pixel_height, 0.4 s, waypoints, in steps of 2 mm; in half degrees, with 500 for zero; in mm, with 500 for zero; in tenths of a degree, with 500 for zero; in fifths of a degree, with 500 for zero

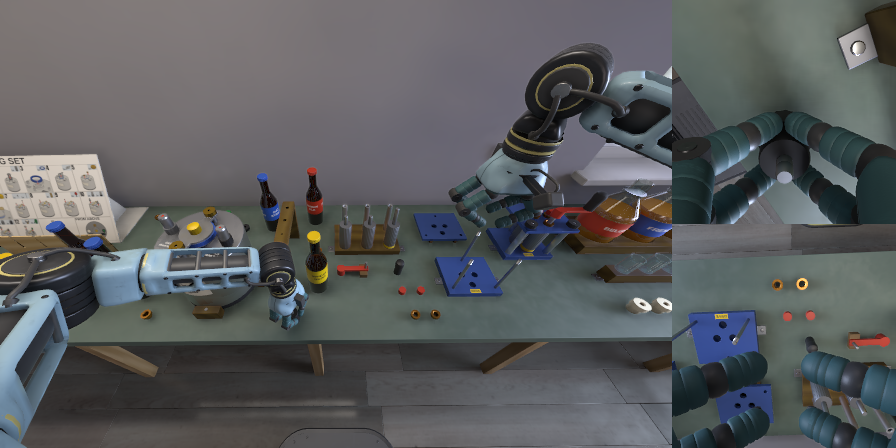R 260 298 301, 0 100 0, -100 0 2, 16, tips 18 -16 109, 19 17 109, -19 16 109, -19 -16 109. L -116 607 272, 0 100 0, 45 0 89, 1, tips 19 8 129, 19 -9 130, -19 -12 130, -19 12 130. Base. Head 0 45. Camera 1370, 0 71 70, 100 0 0

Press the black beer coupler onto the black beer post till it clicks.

R481221536500500500501t500500500i500500500m500500500r500500499 L285294430500501500499t499492496i500516492m500516493r500483492 B500500500
